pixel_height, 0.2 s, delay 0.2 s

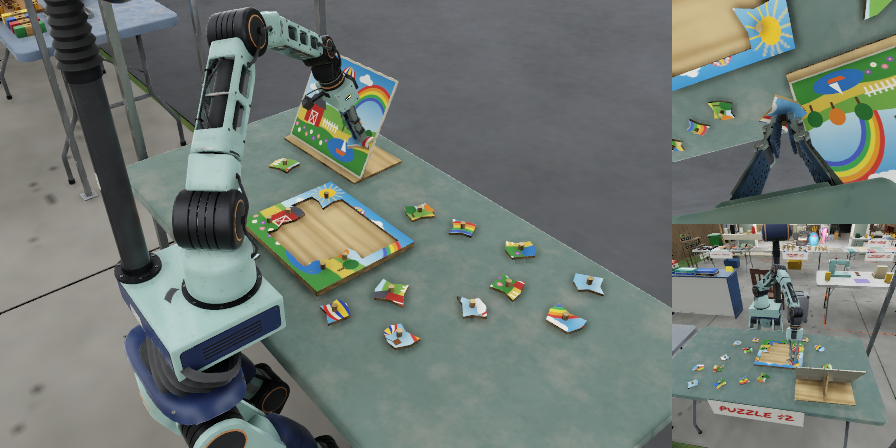R 30 840 1543, 33 92 22, -56 0 83, 12. Base. Camera 1019, -2 59 80, 100 3 0

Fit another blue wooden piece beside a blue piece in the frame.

R343148170499529502488 B500500500
